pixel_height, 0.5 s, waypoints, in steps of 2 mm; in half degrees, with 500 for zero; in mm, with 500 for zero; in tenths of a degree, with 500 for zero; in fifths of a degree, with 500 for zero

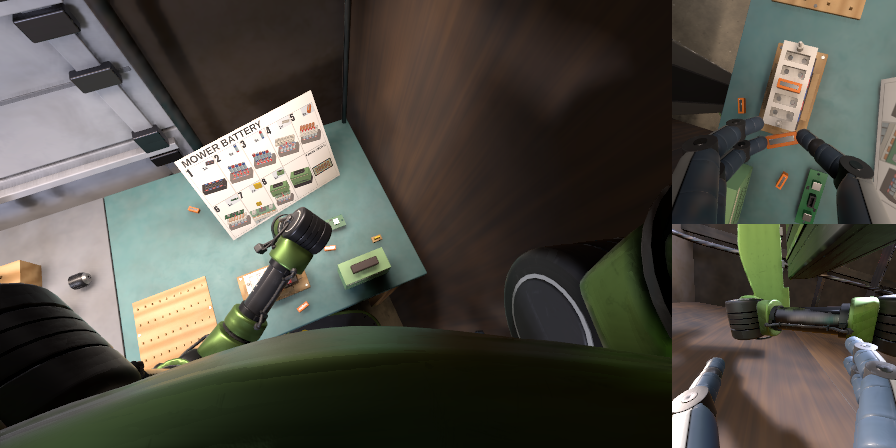R 229 519 -60, 3 -99 -13, 9 13 -99, 126, tips 0 -75 146, 12 74 147, -12 74 147. L -135 787 218, -18 95 -24, -54 11 84, 33, tips 0 22 148, 12 -30 147, -12 -25 147. Base. Head -7 68. Camera 1794, 0 93 37, 100 0 0

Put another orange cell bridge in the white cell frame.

R487388638500500500500t500500500i500500500m500500500 L278266495496550519485t500494498i500499500m500509498 E500500
